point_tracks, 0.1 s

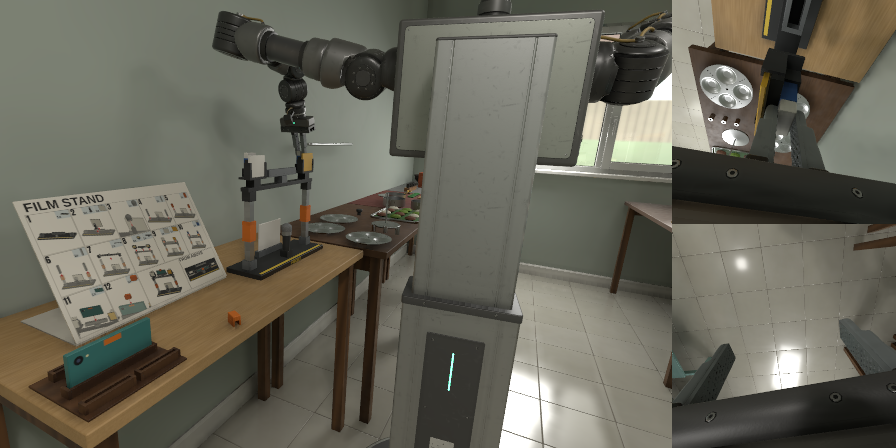R 704 -208 1218, -4 97 23, -95 -11 30, 110. L -123 -254 1316, 8 88 47, -90 -14 42, 15. Camera 417, 4 -97 -23
0: (557.9, 121.0, 1.190)
1: (574.0, 160.5, 1.198)
2: (529.2, 157.9, 1.238)
10: (295.6, 116.2, 1.260)
11: (295.8, 150.5, 1.324)
12: (304.4, 151.1, 1.309)

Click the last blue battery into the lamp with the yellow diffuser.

0: (557.9, 121.1, 1.190)
1: (574.0, 160.5, 1.198)
2: (529.2, 158.0, 1.238)
10: (295.5, 116.3, 1.260)
11: (294.0, 150.4, 1.327)
12: (306.3, 151.2, 1.306)
